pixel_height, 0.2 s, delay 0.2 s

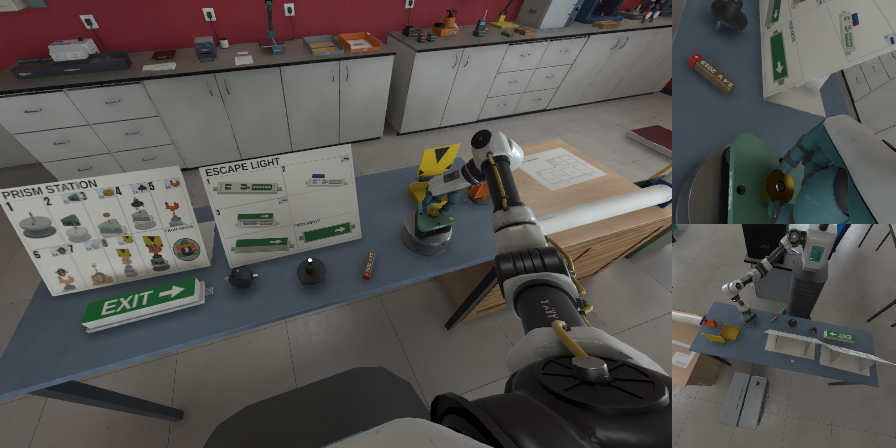R 289 547 535, 1 100 0, -98 1 20, 13, tips 10 27 124, 15 66 125, 7 45 63, -10 42 56, -22 42 51. Base. Camera 673, 0 75 66, 100 0 0

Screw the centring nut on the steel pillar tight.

R433210127500536500487t511538483i507461480m500500500r500501499l500500500 B500500500
